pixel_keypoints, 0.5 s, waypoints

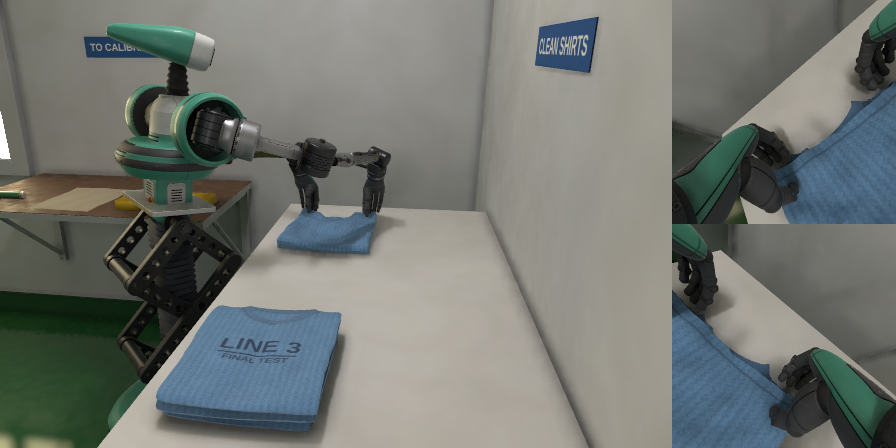R 109 -40 1820, -11 99 7, 2 -6 100, 37, tips 15 21 124, 21 73 125, 4 74 125, -12 75 122, -27 77 109. L -89 -54 1854, 2 100 4, -28 5 -96, 37, tips 15 -22 124, 21 -74 126, 4 -74 125, -12 -75 122, -28 -77 109. Base. Camera 589, 0 -95 -32

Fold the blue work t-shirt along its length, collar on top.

R533434507530482498529484504t500498500i500501500m500500500r500500500l500500500 L475429508472478500478479505t500502500i500500500m500500500r500500500l500500500 B500500500
